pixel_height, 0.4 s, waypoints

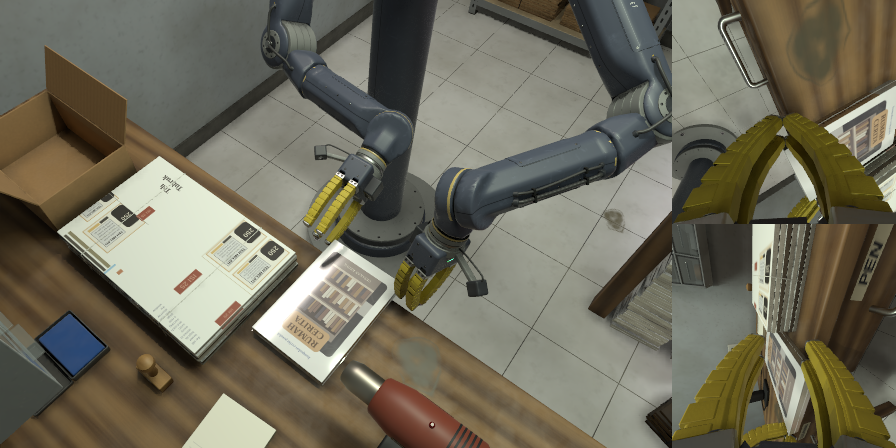R -29 799 544, -58 34 -74, 20 94 28, 50. L 135 832 426, -27 94 -22, -74 -35 -57, 0. Camera 845, 0 82 58, 100 0 0

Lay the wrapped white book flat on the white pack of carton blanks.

R330222047499501498499 L415284014501502500500
